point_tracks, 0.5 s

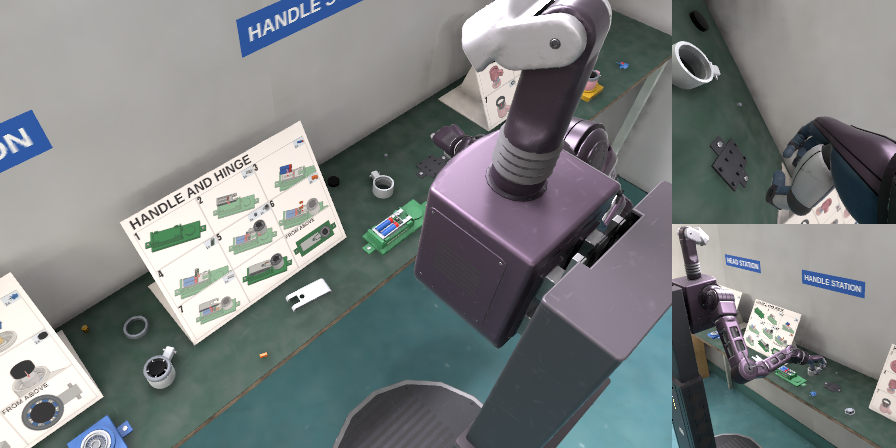R 269 -180 1333, 23 13 97, -62 -75 25, 10, tips 15 23 90, 14 56 92, 5 36 63, -8 34 56, -18 33 50. Base. Camera 1025, 0 -63 -78
0: (442.9, 135.5, 1.218)
1: (448.7, 153.9, 1.330)
2: (440.5, 145.2, 1.337)
3: (0.015, 0.023, 0.090)
4: (0.014, 0.056, 0.092)
5: (0.005, 0.036, 0.063)
6: (-0.008, 0.034, 0.056)
7: (-0.018, 0.033, 0.050)
base: (0.000, 0.000, 0.000)

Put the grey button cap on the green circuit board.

0: (404.6, 105.6, 1.273)
1: (408.3, 140.4, 1.371)
2: (402.0, 132.2, 1.385)
3: (0.015, 0.023, 0.091)
7: (-0.018, 0.033, 0.051)
